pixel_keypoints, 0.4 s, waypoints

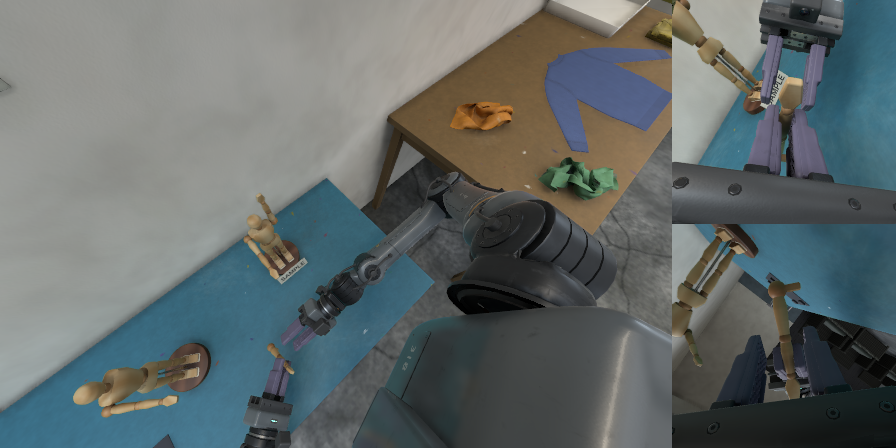R -119 316 623, -72 69 2, 59 61 52, 37. L -137 360 590, 18 -76 62, 60 58 54, 12. Base. Camera 810, 0 -41 -91

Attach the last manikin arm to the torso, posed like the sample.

R474646496434686497449696497 L429799500448709495443707506 B500500500
